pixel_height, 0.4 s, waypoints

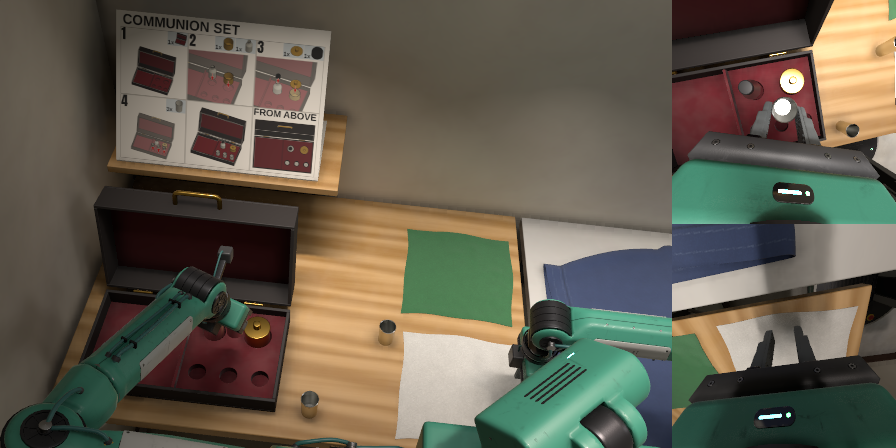R 446 1297 741, -1 100 0, -9 0 -100, 30. L -134 1198 804, 19 91 36, 90 -1 -44, 35. Base. Camera 1355, 4 75 66, 100 -6 0

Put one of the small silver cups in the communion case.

R520382058 L194343121501498500490 B500500500
